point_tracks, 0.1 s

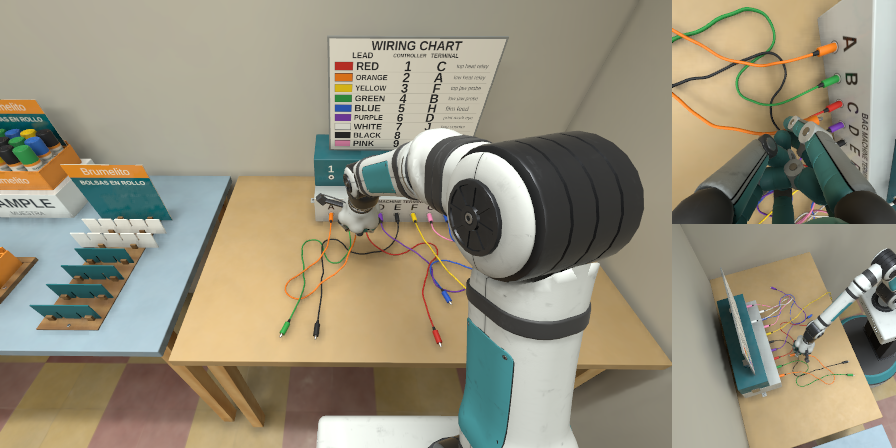R 57 19 851, -1 44 90, 95 -28 14, 16, tips 0 24 106, 13 -5 151, 7 11 150, 5 -10 126, 23 9 79. Base. Head 0 45. Camera 1557, 0 -71 -71
0: (359.0, 208.5, 0.743)
1: (349.6, 231.7, 0.848)
2: (361.8, 228.0, 0.854)
3: (0.000, 0.024, 0.106)
4: (0.013, -0.005, 0.151)
5: (0.007, 0.011, 0.150)
6: (0.005, -0.010, 0.126)
7: (0.023, 0.009, 0.079)
base: (0.000, 0.000, 0.000)
head: (0.001, 0.785)

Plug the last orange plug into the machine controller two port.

0: (357.3, 193.6, 0.750)
1: (347.0, 219.2, 0.853)
2: (361.1, 214.9, 0.860)
3: (0.000, 0.028, 0.100)
4: (0.009, 0.000, 0.149)
5: (0.008, 0.004, 0.148)
6: (0.011, -0.016, 0.114)
7: (0.020, 0.007, 0.092)
